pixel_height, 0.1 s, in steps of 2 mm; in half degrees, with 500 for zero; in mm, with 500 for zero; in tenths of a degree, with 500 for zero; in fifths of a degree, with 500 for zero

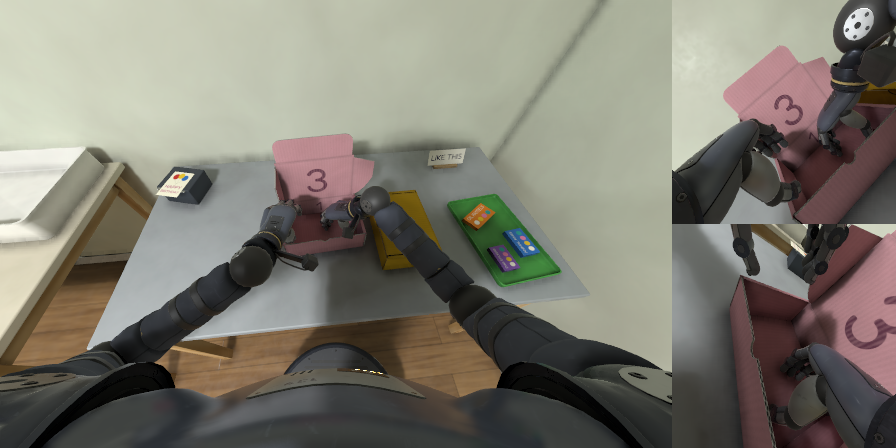R 0 612 403, 1 100 0, -86 0 52, 51, tips 15 14 124, 21 80 125, 4 80 125, -12 81 122, -27 83 110. L -112 501 349, 6 89 45, -13 46 -88, 53, tips 15 -13 124, 21 -81 125, 4 -80 125, -13 -81 122, -28 -83 110. Base. Head 0 55. Camera 1392, 0 82 57, 100 0 0

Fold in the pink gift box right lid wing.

R337223411501503501501t500500501i500500500m500500500r499500500l500500500 L299219444492510504501t500500500i501499500m500500500r500500500l500500500 B500500500
